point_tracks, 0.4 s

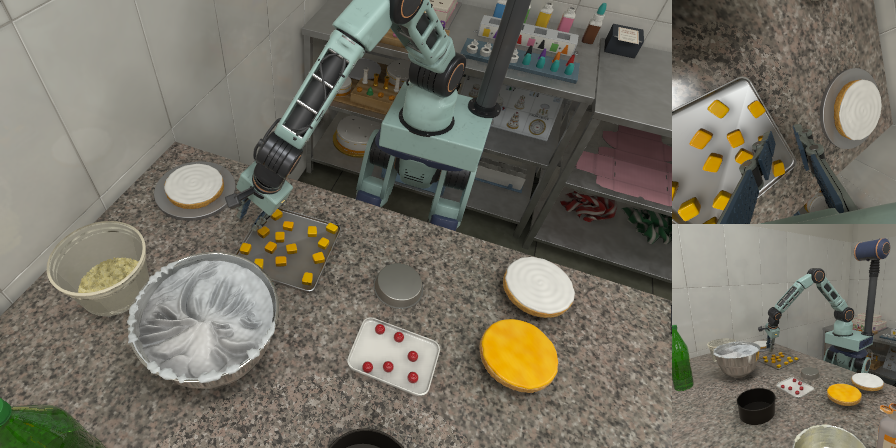R -201 -16 1108, -34 40 85, -77 -64 -1, 33. Base. Camera 1784, 3 -65 -76
0: (260.2, 193.2, 1.006)
1: (258.1, 223.5, 1.109)
2: (240.8, 209.0, 1.108)
base: (0.000, 0.000, 0.000)

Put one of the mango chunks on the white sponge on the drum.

0: (263.1, 192.4, 0.995)
1: (272.7, 231.3, 1.085)
2: (253.6, 220.9, 1.096)
